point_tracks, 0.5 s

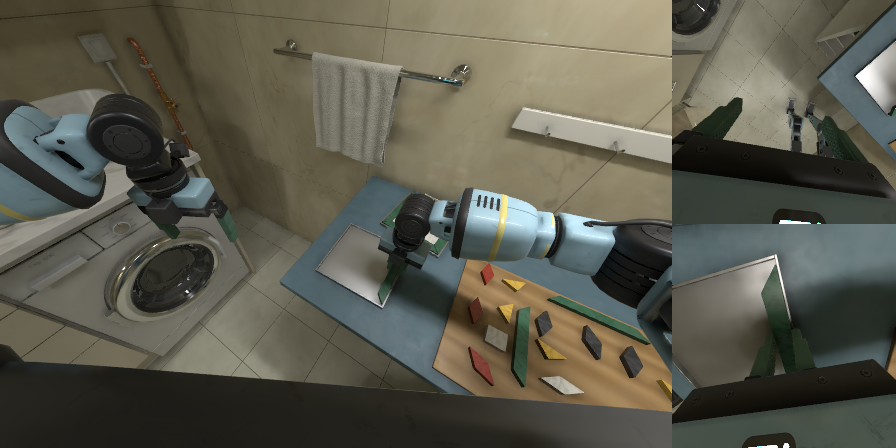R 165 119 617, 1 65 76, 84 40 -35, 23. L -264 18 442, 0 66 75, 100 5 -4, 110. Base. Camera 1354, 0 -66 -75
0: (405.0, 240.5, 0.526)
1: (387.7, 262.7, 0.624)
2: (402.3, 270.0, 0.609)
10: (167.4, 184.2, 0.352)
11: (233.7, 234.0, 0.440)
12: (169.7, 230.7, 0.445)
base: (0.000, 0.000, 0.000)

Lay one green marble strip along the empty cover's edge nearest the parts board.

0: (404.3, 242.2, 0.531)
1: (389.2, 264.9, 0.628)
2: (400.7, 270.7, 0.615)
